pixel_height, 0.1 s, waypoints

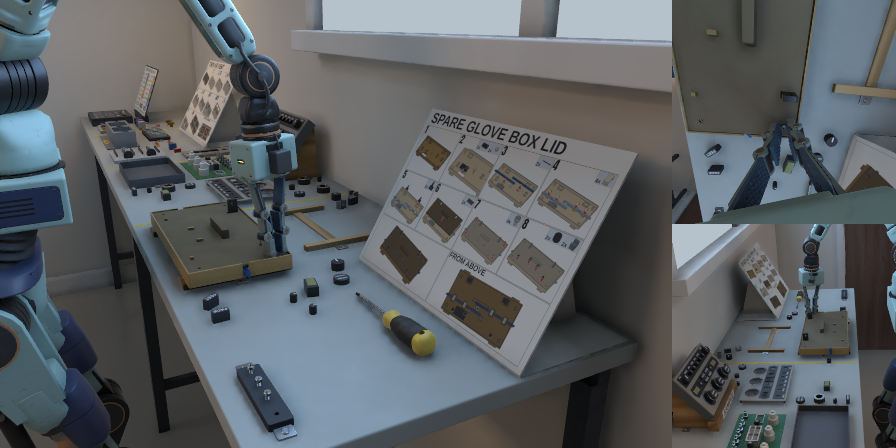R -112 366 951, 7 100 -2, 69 -3 73, 13. Base. Camera 422, 0 33 94, 100 1 0

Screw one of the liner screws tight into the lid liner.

R273242055500502500495 B500500500
